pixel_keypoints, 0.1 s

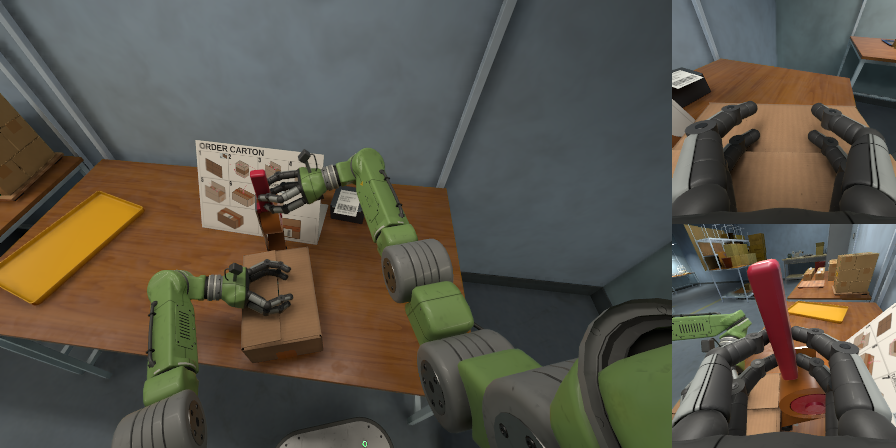R -171 -66 706, -96 28 4, -18 -70 69, 15, tips 16 -17 146, 18 14 145, -18 19 146, -18 -12 146. L -129 158 728, 94 6 34, 18 76 -63, 60, tips 18 38 146, 18 -38 147, -18 -37 146, -18 38 147. Base. Camera 802, 0 -64 -77

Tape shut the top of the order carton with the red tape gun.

R475432480428458487428450473t502529485i500466480m500457474r500535477 L400596505450618502447572509t500500500i500500499m500499500r500492500 B500500500
